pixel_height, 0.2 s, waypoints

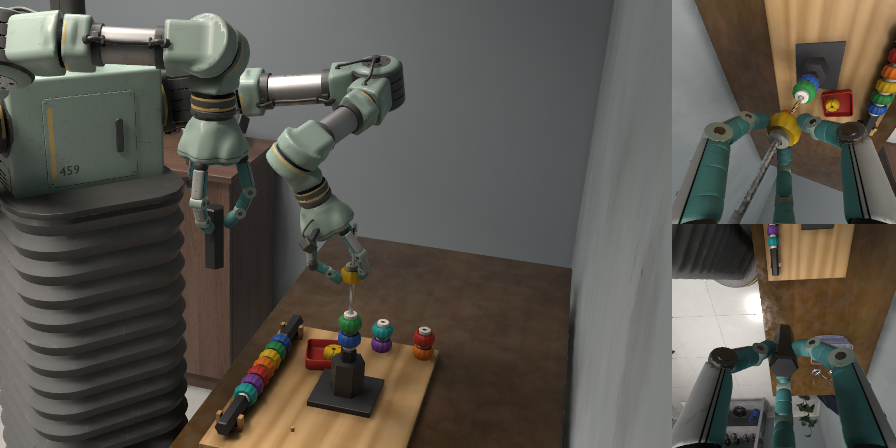R -151 461 1129, 0 100 0, 67 0 -75, 21, tips 0 -19 146, 17 9 146, -15 9 147. L 54 651 1384, 43 90 8, -88 44 -17, 39, tips 0 25 147, 23 -14 147, -25 -14 147. Base. Camera 925, 2 38 93, 100 -5 0

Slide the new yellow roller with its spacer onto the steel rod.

R214217465500500500485t500510496i490494495m510492494 L348290231499500503485t500498499i495503498m504503498 B500500500
